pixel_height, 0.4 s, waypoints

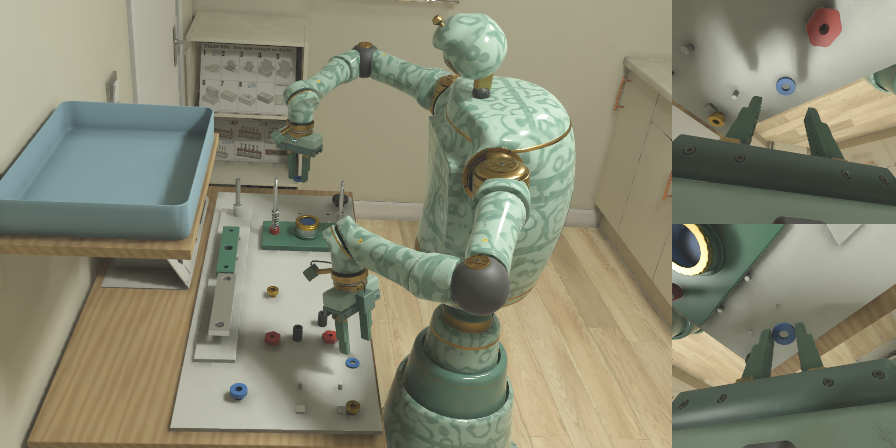R -41 847 1720, 1 100 0, -89 1 46, 27. L 97 894 1116, 15 98 -14, 67 0 74, 52. Base. Camera 964, 3 50 87, 100 -7 0

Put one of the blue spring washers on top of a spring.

R277164207500500500495 L354339070 B500500500
